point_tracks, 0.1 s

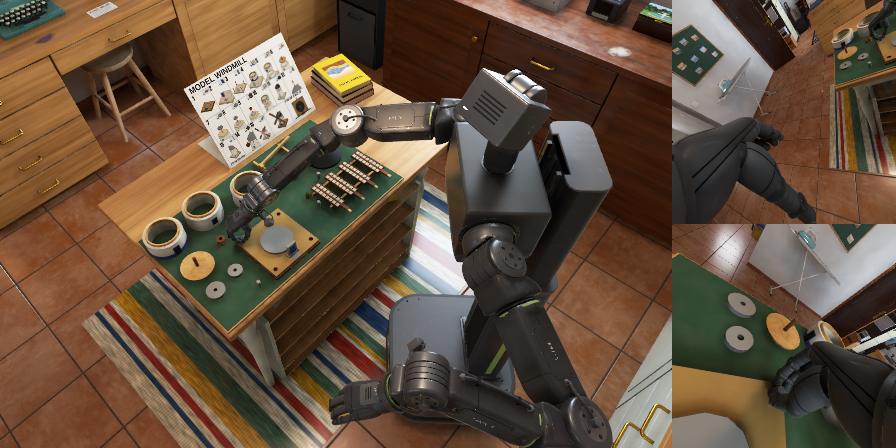R -282 43 1460, 3 57 82, -96 26 -14, 6, tips 13 27 105, 20 46 105, 5 45 106, -9 35 50, -18 34 45. L 49 334 903, 3 61 79, 100 2 -6, 81, tips 13 10 103, 18 -89 104, 3 -90 105, -11 -90 102, -24 -88 86. Base. Camera 1226, -3 -60 -80
0: (232.5, 214.0, 1.362)
1: (244.9, 236.5, 1.462)
2: (236.4, 238.7, 1.458)
3: (0.013, 0.027, 0.105)
4: (0.020, 0.046, 0.105)
5: (0.005, 0.045, 0.106)
6: (-0.009, 0.035, 0.050)
7: (-0.018, 0.034, 0.045)
10: (362.1, 381.6, 0.807)
11: (388.9, 405.4, 0.900)
12: (334.2, 403.1, 0.905)
13: (0.013, 0.010, 0.103)
14: (0.018, -0.089, 0.104)
15: (0.003, -0.090, 0.105)
16: (-0.011, -0.090, 0.102)
17: (-0.024, -0.088, 0.086)
base: (0.000, 0.000, 0.000)

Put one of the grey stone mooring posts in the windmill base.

0: (232.5, 214.0, 1.362)
1: (245.2, 236.5, 1.463)
2: (236.1, 238.8, 1.459)
3: (0.013, 0.026, 0.105)
5: (0.005, 0.047, 0.106)
10: (361.9, 381.6, 0.807)
11: (388.7, 405.4, 0.900)
12: (334.1, 403.2, 0.905)
